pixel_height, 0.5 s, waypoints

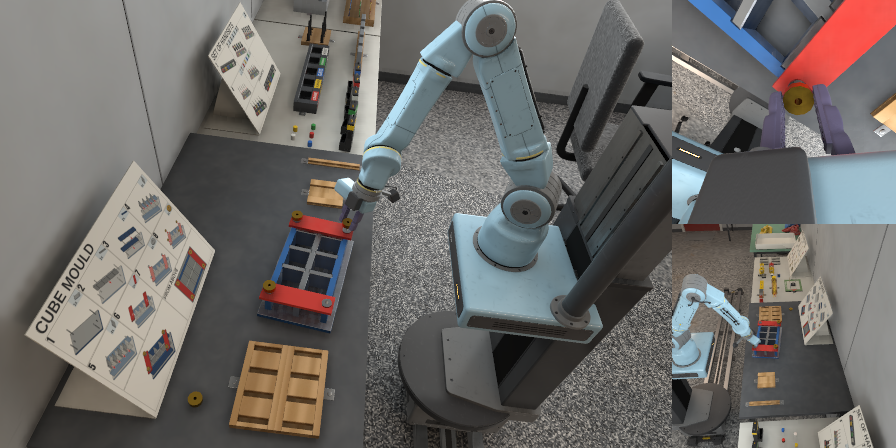R 119 823 807, -24 95 -20, -65 0 76, 26. Base. Camera 928, 7 71 70, 100 -10 0

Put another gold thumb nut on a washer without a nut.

R351226097500500500475
